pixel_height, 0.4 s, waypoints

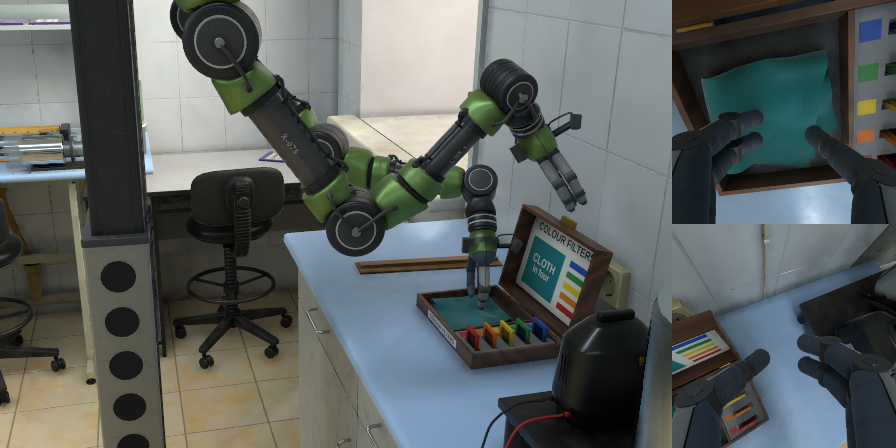R 415 409 1297, 53 80 -28, -13 -24 -96, 25, tips 0 -22 145, 12 20 147, -12 20 147. L 311 696 1515, 1 100 2, 0 2 -100, 38, tips 0 28 146, 12 -27 147, -12 -27 147. Base. Camera 759, 0 33 94, 100 -1 0

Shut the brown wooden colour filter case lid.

R571198350500500500499t500500500i500500500m500501500 L523233207509499461524t500512500i500488500m500488500 B500500500
